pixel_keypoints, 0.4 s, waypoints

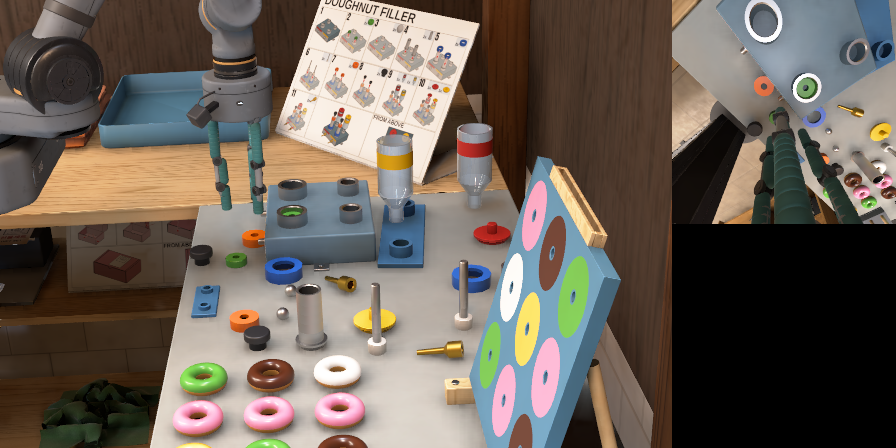R -137 -38 1711, 5 91 40, 99 -10 11, 46. Camera 764, -4 -91 -41

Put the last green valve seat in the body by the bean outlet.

R392390505378505501419494508
